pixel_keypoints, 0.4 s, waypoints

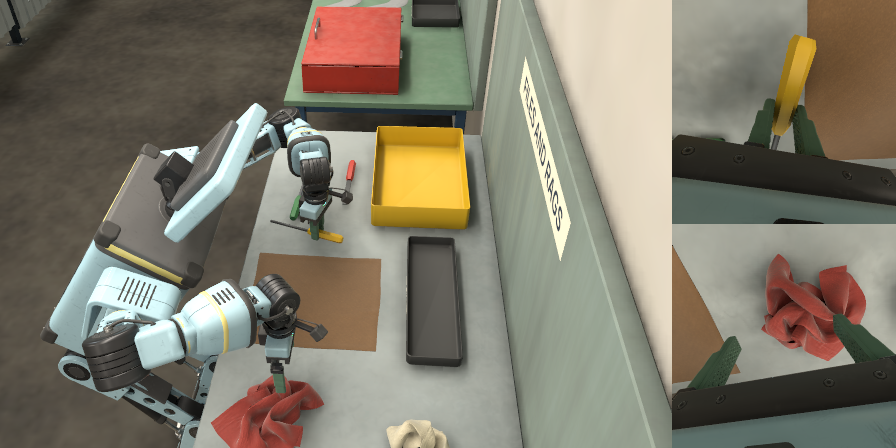R -109 299 1413, 3 76 65, -9 65 -75, 110. L -51 22 1830, 1 76 66, -38 61 -69, 23. Base. Camera 1276, -3 -76 -65

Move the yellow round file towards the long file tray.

R444652500 L485485468483540474491531466 B500500500
